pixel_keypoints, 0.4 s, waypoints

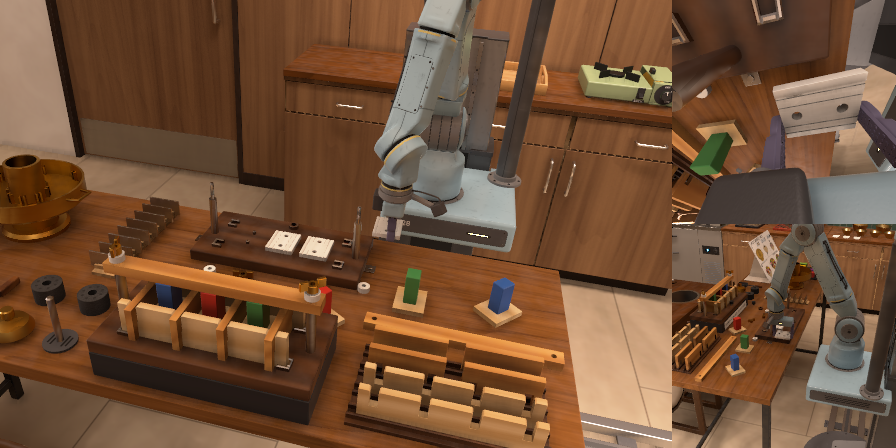R 115 21 1208, -5 86 51, 21 -49 84, 69. Base. Camera 704, 5 -86 -51

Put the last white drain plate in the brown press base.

R543371456535468461540442456
